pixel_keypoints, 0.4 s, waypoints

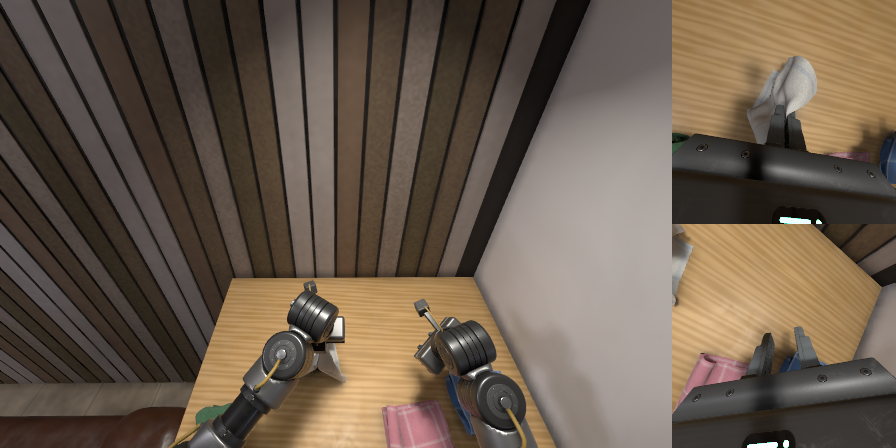R 217 280 696, 0 34 94, 71 -67 24, 30. L -33 279 716, 4 54 84, 100 -1 -4, 2. Base. Head 0 38. Camera 1609, 0 -79 -62

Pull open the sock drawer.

R608679500 L479641451488657464481657463 B500500500
